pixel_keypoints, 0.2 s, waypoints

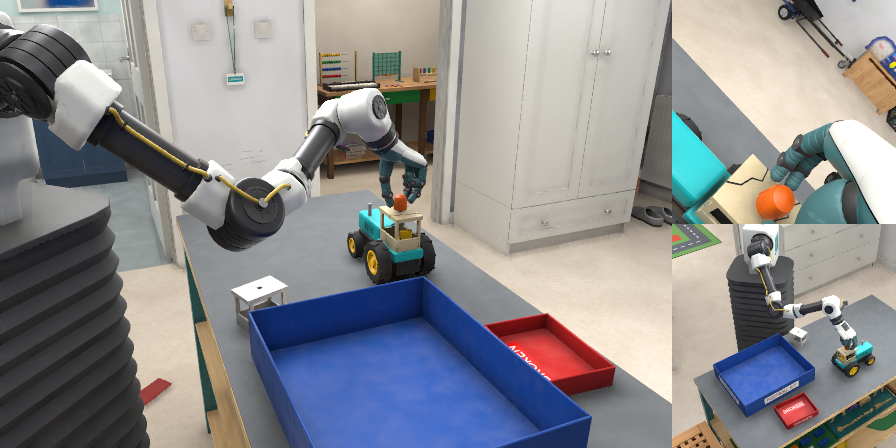R 131 -53 1166, 2 93 37, 82 -23 53, 33, tips 15 23 124, 24 70 125, 6 71 125, -10 41 65, -22 39 59. Base. Camera 561, -2 -93 -37

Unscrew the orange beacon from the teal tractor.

R563375502551461511574459491t500500500i500499500m500500500r500500500l501500501 B500500500
